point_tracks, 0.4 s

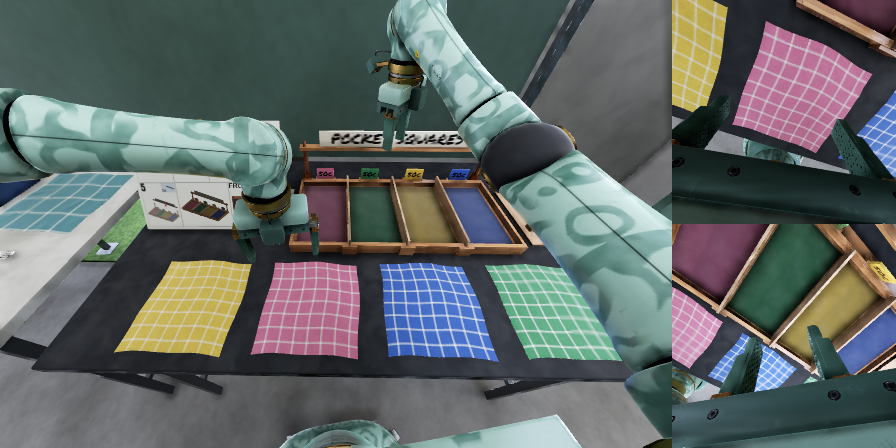R 135 -196 525, 2 68 74, 63 -58 52, 50. L -101 53 439, 0 68 73, 99 -10 10, 110. Base. Head -8 47. Camera 1318, 0 -68 -73
0: (403.5, 79.3, 0.437)
1: (385.4, 144.6, 0.507)
2: (400.3, 132.8, 0.543)
10: (269.6, 204.1, 0.351)
11: (316.2, 246.4, 0.445)
12: (248.2, 254.0, 0.433)
base: (0.000, 0.000, 0.000)
head: (-0.139, 0.819)

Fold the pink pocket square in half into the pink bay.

0: (398.0, 85.6, 0.436)
1: (379.9, 149.8, 0.507)
2: (396.6, 138.2, 0.541)
10: (270.7, 209.0, 0.349)
11: (301.9, 252.5, 0.440)
12: (265.2, 256.1, 0.434)
head: (-0.141, 0.819)
